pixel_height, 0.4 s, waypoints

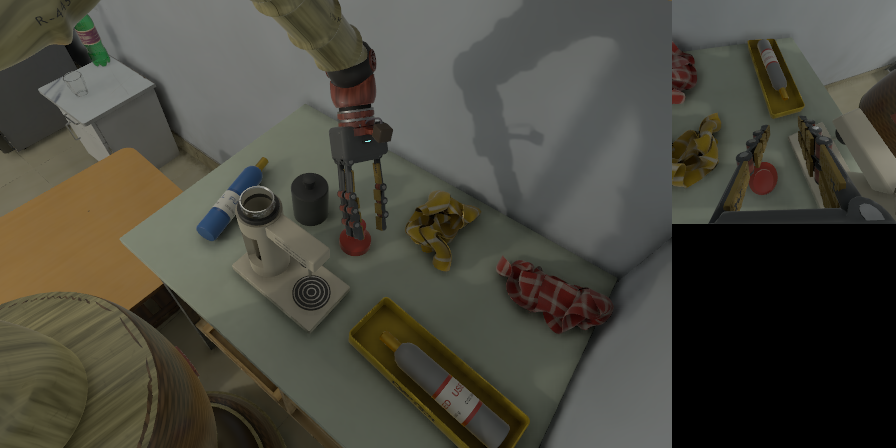R 68 614 445, 14 78 -61, -87 -20 -45, 46. Camera 801, 1 81 58, 100 -2 0

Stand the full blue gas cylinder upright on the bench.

R318166214512542489500
